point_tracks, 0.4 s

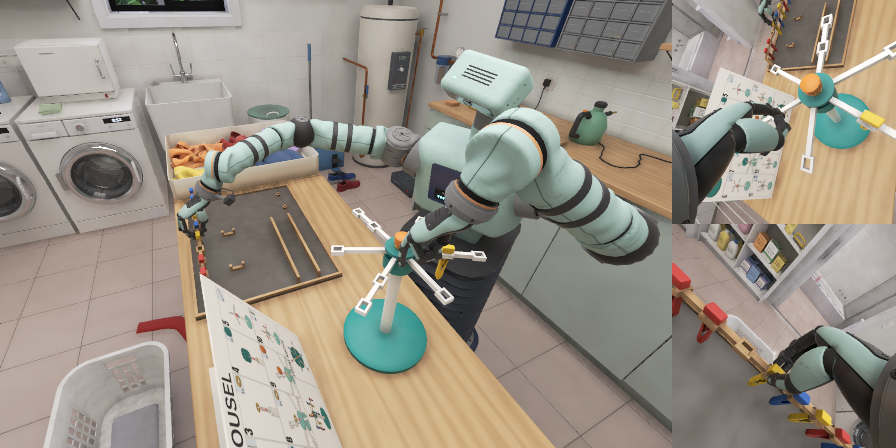R -375 27 860, -3 80 61, -91 23 -34, 9, tips 13 28 105, 18 49 105, 4 50 106. L 154 64 488, 28 80 53, 94 -12 -32, 0, tips 28 -65 79, 24 -92 102, 4 -34 54. Base. Camera 647, 2 -80 -60
0: (184.7, 195.1, 0.787)
1: (201.9, 231.6, 0.864)
2: (190.5, 234.1, 0.855)
3: (0.013, 0.028, 0.105)
4: (0.018, 0.049, 0.105)
5: (0.004, 0.050, 0.106)
10: (425.3, 198.9, 0.424)
11: (442.4, 264.3, 0.484)
12: (428.8, 265.3, 0.491)
13: (0.028, -0.065, 0.079)
14: (0.024, -0.092, 0.102)
15: (0.004, -0.034, 0.054)
base: (0.000, 0.000, 0.000)

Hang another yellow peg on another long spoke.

0: (184.4, 193.1, 0.784)
1: (199.9, 230.2, 0.860)
2: (192.0, 232.0, 0.853)
3: (0.014, 0.042, 0.101)
4: (0.017, 0.041, 0.103)
5: (0.004, 0.047, 0.104)
10: (425.7, 198.9, 0.424)
11: (442.7, 264.3, 0.484)
12: (429.1, 265.3, 0.491)
13: (0.028, -0.065, 0.080)
15: (0.004, -0.033, 0.055)
